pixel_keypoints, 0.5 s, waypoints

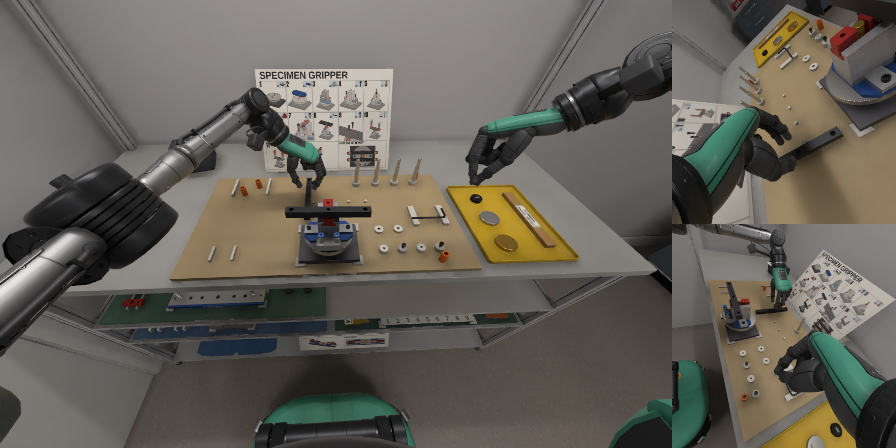R 264 -85 420, -24 81 54, -74 -51 44, 0, tips 10 46 123, 21 48 123, 6 44 69, -10 41 61, -21 40 55. L -80 -111 616, -3 66 75, -100 4 -8, 25, tips 15 -27 124, 24 -67 125, 6 -67 126, -10 -40 66, -21 -39 60. Base. Head -3 40. Camera 457, 1 -67 -74

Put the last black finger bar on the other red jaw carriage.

R682328499646436496632427502t502500500i500500500m500500501r500500500l501499501 L467400550462455545480455542t500500500i500500500m500500500r500500501l501500500 B500500500
